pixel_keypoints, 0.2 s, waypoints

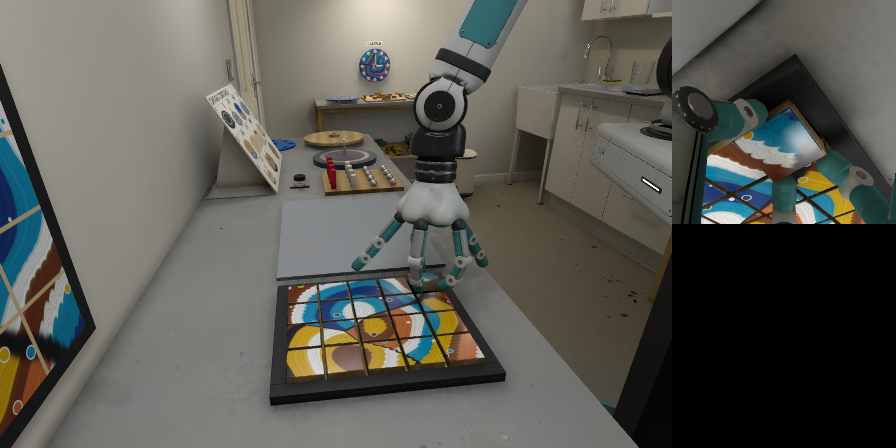R 141 80 610, -2 97 25, 10 25 -96, 48, tips 0 -31 147, 106 -35 135, 18 27 147, -19 26 147, -104 -34 137. Camera 364, -4 -91 -41

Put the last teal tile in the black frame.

R594462500581562504596589497t500498500i500500500m500501500r499501500l499499499
